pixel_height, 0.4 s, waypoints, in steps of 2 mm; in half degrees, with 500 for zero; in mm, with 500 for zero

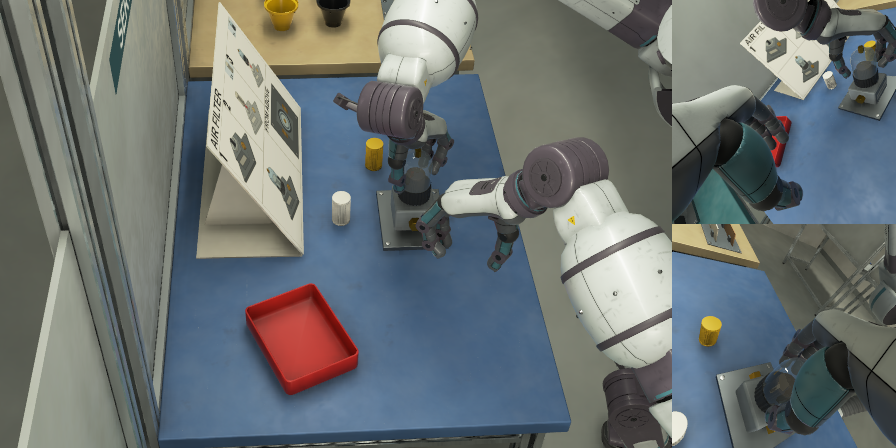R 152 1154 1271, -1 100 0, 66 1 75, 59, tips 21 18 153, 30 97 155, 6 97 155. L 209 1041 976, 1 100 -1, 88 -1 -47, 60, tips 21 -17 153, 30 -98 155, 6 -98 154. Camera 2126, 1 71 70, 100 -1 0

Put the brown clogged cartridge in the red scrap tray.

R414171486500516499475t501511499i500492499m500494499 L468249543500500500501t499500500i500500500m500500500
